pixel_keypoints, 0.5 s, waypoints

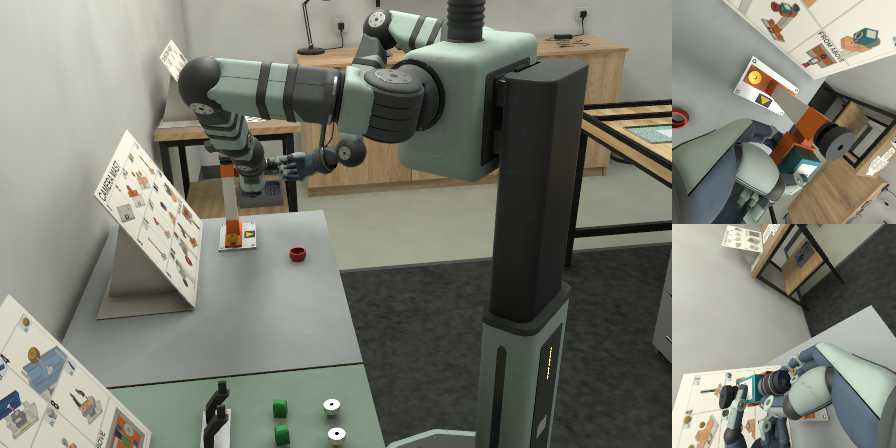R -151 -139 1568, -99 3 -11, -9 30 95, 21, tips 13 16 105, 12 63 106, 5 36 62, -8 34 55. L -202 -132 1563, -4 -42 91, 0 -91 -42, 33, tips 12 -14 104, 20 -59 106, 4 -60 106, -8 -37 47. Base. Camera 710, -3 -91 -42

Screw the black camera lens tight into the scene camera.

R486409500436409507436414494t500510499i500490499m500500500r500500500 L410443500413403502415427498t503465488i498519494m500517493r500500500 B500500500
